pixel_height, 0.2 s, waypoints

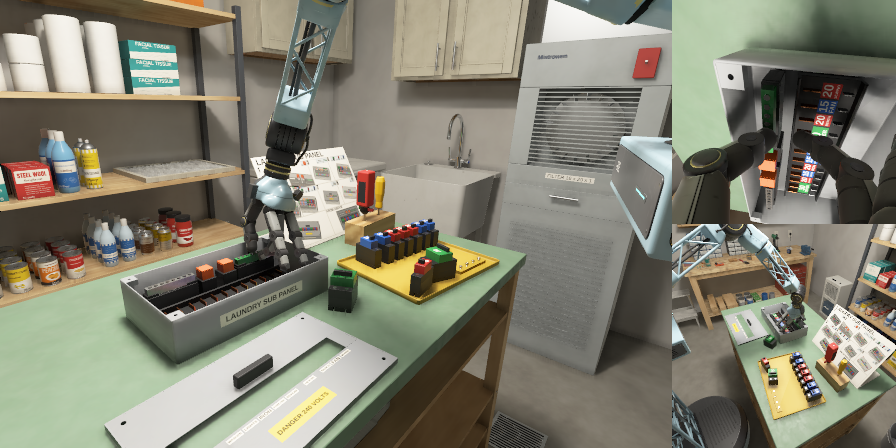R -181 336 848, -26 96 -11, 74 12 -66, 18, tips 0 -21 175, 30 125 157, 0 20 178, -30 124 157. Camera 424, 0 31 95, 100 -1 0

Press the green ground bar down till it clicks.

R258252077498500498504t500496503i500499501m500500500r500500500
